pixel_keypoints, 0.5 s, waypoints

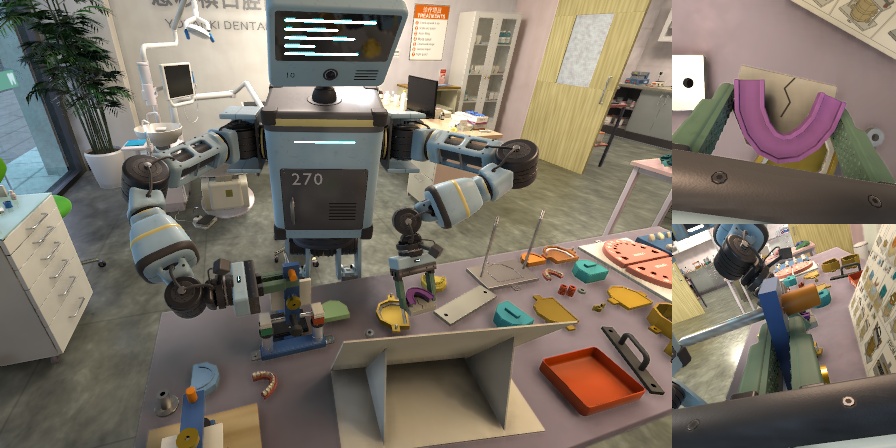R -94 116 719, 95 -14 26, 29 56 -77, 11. L 212 197 875, 15 99 5, -93 16 -33, 77. Base. Camera 678, 2 -88 -48

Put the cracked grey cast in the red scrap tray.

R397596500454574497456585504 L631547496624621498650609496 B500500500
